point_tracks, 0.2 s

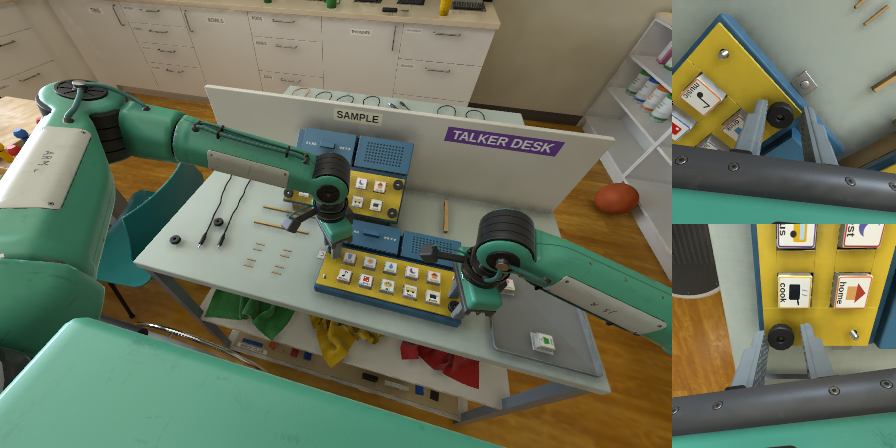R 243 161 551, 0 66 75, 9 -75 66, 33. L -9 54 646, 1 65 76, -41 -69 59, 33. Base. Camera 577, 0 -65 -76
0: (479.1, 271.7, 0.461)
1: (457.9, 315.6, 0.534)
2: (452.8, 291.0, 0.568)
10: (330.1, 211.3, 0.555)
11: (326.7, 237.9, 0.662)
12: (335.7, 254.4, 0.631)
base: (0.000, 0.000, 0.000)

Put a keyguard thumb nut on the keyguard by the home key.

0: (482.3, 269.9, 0.454)
1: (460.7, 316.3, 0.525)
2: (454.6, 288.1, 0.564)
10: (329.3, 209.1, 0.549)
11: (325.4, 235.0, 0.659)
12: (335.6, 253.9, 0.623)
